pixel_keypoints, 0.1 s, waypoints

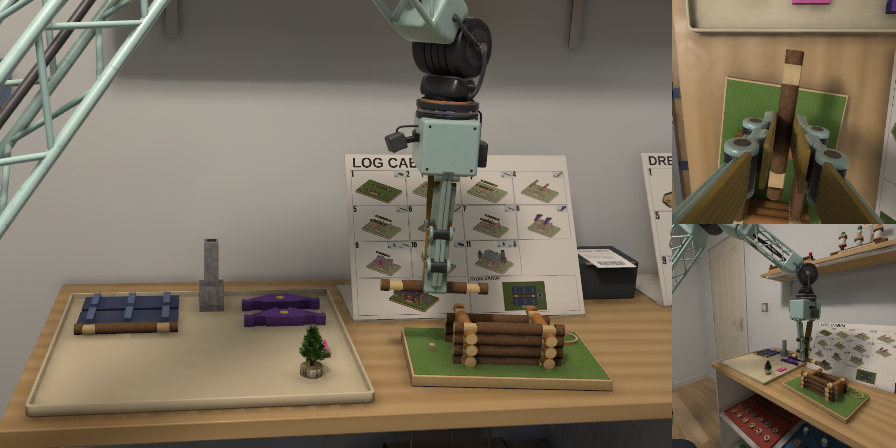R 148 77 1302, -4 97 24, -2 -24 97, 17. Base. Camera 1355, 3 -97 -25

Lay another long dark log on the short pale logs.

R659469530656585534650576528 B500500500
